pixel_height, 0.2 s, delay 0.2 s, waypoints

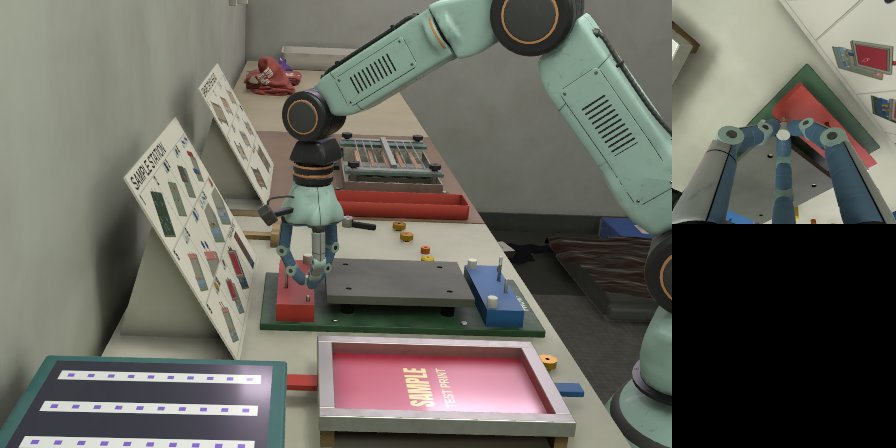R -18 481 1256, 1 100 -1, -28 1 96, 9, tips 0 -13 146, 10 6 146, -11 6 146. Base. Camera 561, 1 30 95, 100 -5 0

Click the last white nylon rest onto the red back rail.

R309279074500500500497t500519489i478487484m523487483 B500500500
